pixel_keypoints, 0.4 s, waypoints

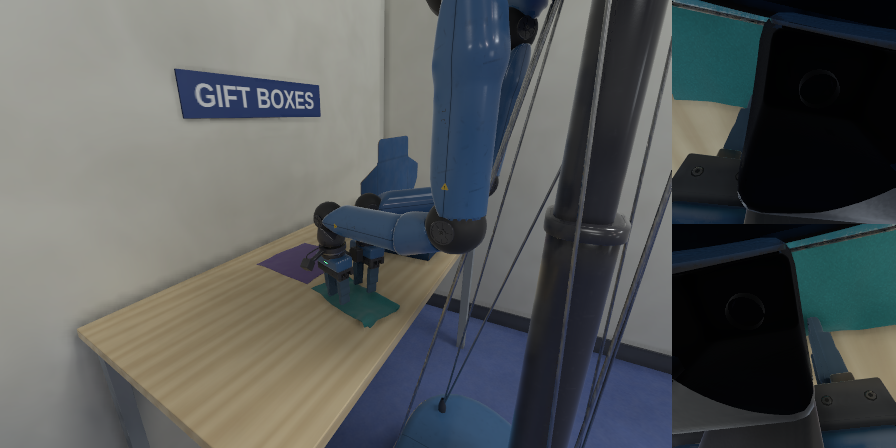R 82 170 890, -3 96 27, -57 -23 79, 48. L 6 190 840, 11 93 35, 57 23 -79, 45. Base. Camera 471, -4 -95 -31

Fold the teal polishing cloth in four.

R530535507536602503519587509 L498552504510619501495603508
